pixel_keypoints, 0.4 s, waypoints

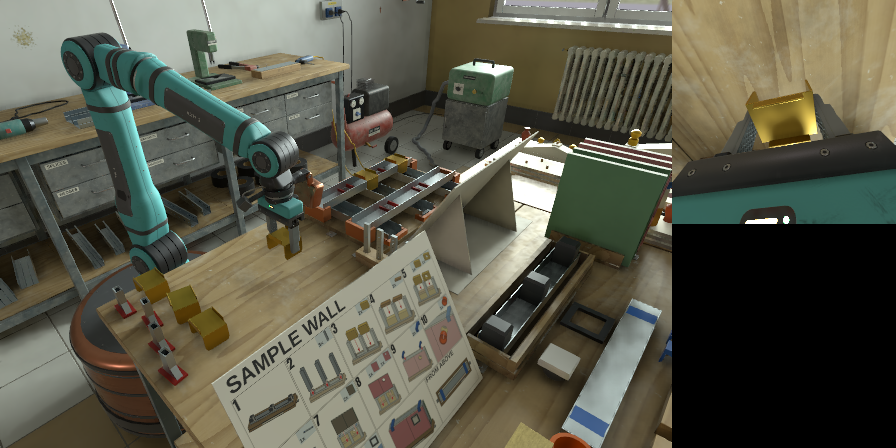R -125 42 1007, 3 85 53, -73 -34 59, 66. Base. Camera 664, -4 -84 -53

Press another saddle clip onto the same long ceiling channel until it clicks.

R472402621484471620465457609
